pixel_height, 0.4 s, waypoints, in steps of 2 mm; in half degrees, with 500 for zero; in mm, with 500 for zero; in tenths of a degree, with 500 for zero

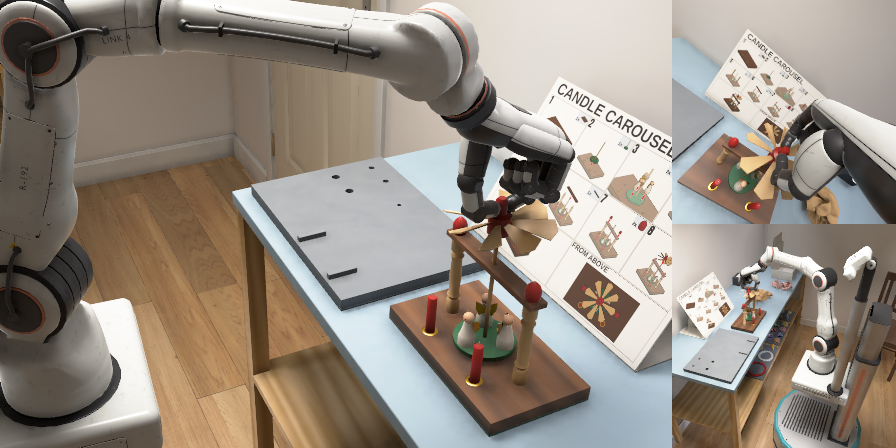R 219 551 906, 5 100 1, 88 -5 46, 2, tips 26 49 154, 26 80 157, 9 64 89, -15 60 80, -31 59 73. Base. Camera 1609, 0 53 85, 100 0 0

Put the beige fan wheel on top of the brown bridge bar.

R503217528500500500498t501511496i502489494m500500500r500500499l501500500 B500500500
